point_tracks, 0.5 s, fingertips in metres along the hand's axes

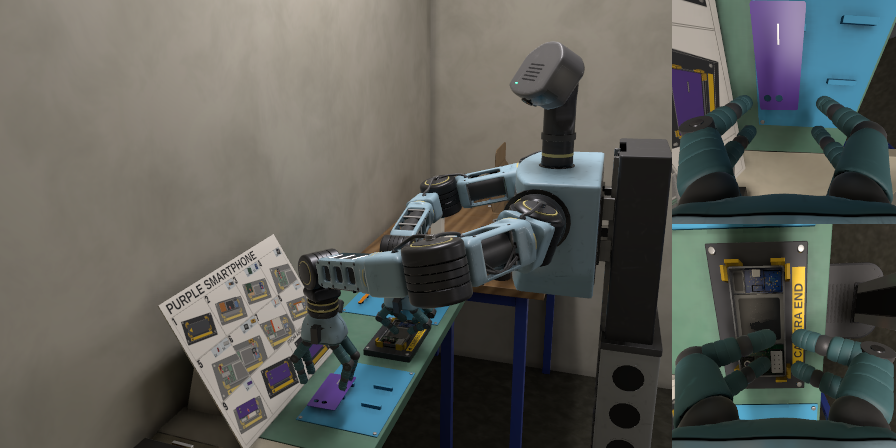R 165 243 1485, 15 84 51, 91 8 -40, 13, tips 19 -14 109, 19 14 109, -19 15 110, -19 -22 118. L -19 293 1244, 4 95 29, 93 7 -35, 63, tips 19 40 131, 19 -40 131, -19 -40 131, -19 40 131. Base. Camera 1512, -4 -96 -29
0: (401.7, 287.3, 1.423)
1: (399.9, 327.6, 1.491)
2: (413.4, 329.7, 1.478)
3 thumb: (0.019, -0.014, 0.109)
4 index: (0.019, 0.014, 0.109)
5 middle: (-0.019, 0.015, 0.110)
6 ring: (-0.019, -0.022, 0.118)
10: (322.6, 318.0, 1.209)
11: (345.7, 378.0, 1.229)
12: (305.6, 371.4, 1.258)
13 thumb: (0.019, 0.040, 0.131)
14 index: (0.019, -0.040, 0.131)
15 middle: (-0.019, -0.040, 0.131)
16 ring: (-0.019, 0.040, 0.131)
base: (0.000, 0.000, 0.000)

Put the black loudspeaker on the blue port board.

0: (411.2, 255.8, 1.534)
1: (417.7, 294.5, 1.599)
2: (427.3, 299.0, 1.570)
3 thumb: (0.019, -0.016, 0.109)
4 index: (0.019, 0.016, 0.109)
5 middle: (-0.019, 0.016, 0.109)
6 ring: (-0.019, -0.017, 0.110)
10: (323.1, 317.4, 1.209)
11: (346.2, 377.5, 1.230)
12: (305.8, 370.9, 1.259)
14 index: (0.019, -0.039, 0.131)
15 middle: (-0.019, -0.039, 0.131)
16 ring: (-0.019, 0.039, 0.131)
